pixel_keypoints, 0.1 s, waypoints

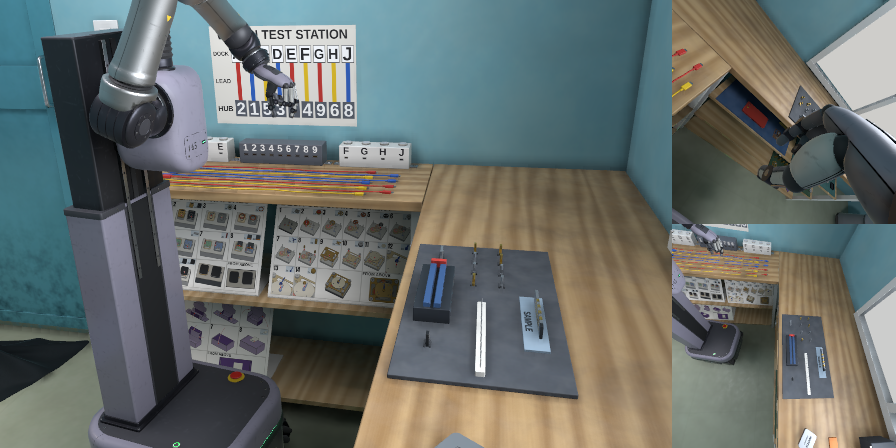R -124 -259 1455, 3 93 36, 93 10 -34, 18, tips 12 18 105, 13 60 105, 6 37 63, -8 34 56. Base. Camera 537, -3 -93 -37

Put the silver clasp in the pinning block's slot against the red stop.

R444255499441334498454335500t500500500i500500500m500500500r501500500 B544487513
